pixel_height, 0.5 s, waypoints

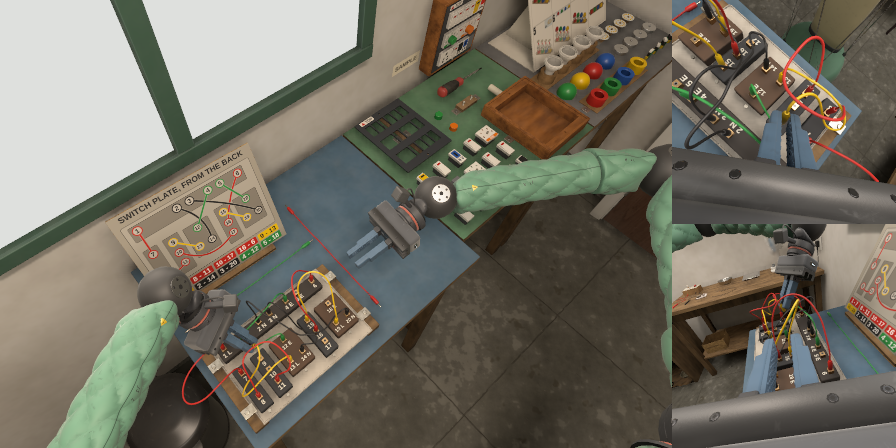R 58 838 428, -79 21 -57, -59 0 81, 17. L -155 909 272, 59 79 -19, -30 0 -95, 8. Base. Camera 1028, 2 86 52, 100 -2 0

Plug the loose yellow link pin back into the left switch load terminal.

R356257190 L251351097497459471499 B500500500
